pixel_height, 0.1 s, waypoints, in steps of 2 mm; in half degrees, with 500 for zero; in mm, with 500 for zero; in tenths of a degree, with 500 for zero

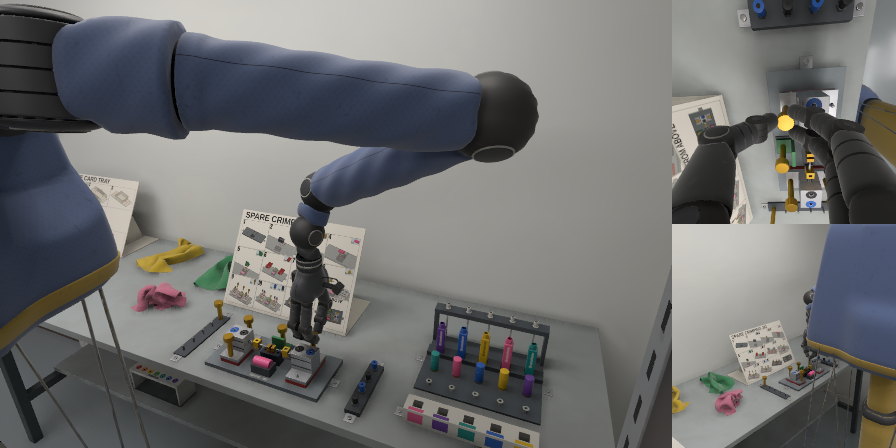R -71 641 881, 1 100 2, -54 2 -84, 12, tips 0 -19 176, 15 14 177, -15 17 178. Base. Camera 1543, -1 38 92, 100 3 0

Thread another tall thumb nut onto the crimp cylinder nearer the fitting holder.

R312330450500569501489t500513495i500494498m500489496 B500500500
